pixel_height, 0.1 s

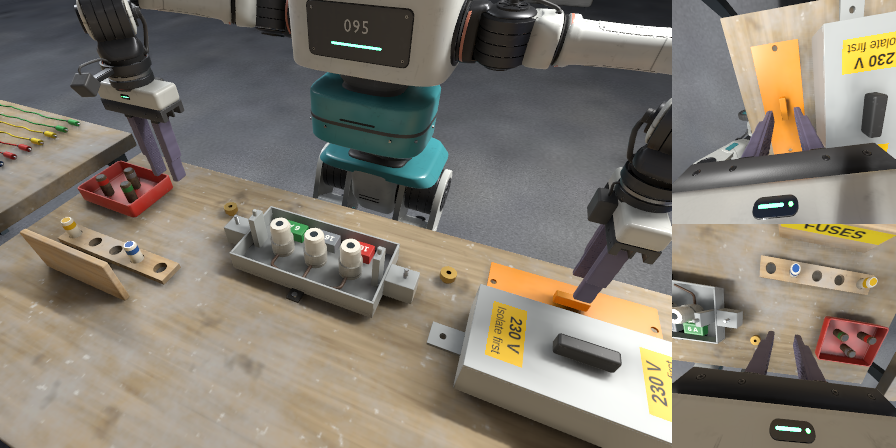R -322 394 577, 0 100 -1, -91 0 41, 36. L 369 460 354, 0 100 0, -41 0 -91, 38. Base. Camera 521, -1 68 73, 100 2 0

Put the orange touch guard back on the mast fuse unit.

L583283058 B500500500
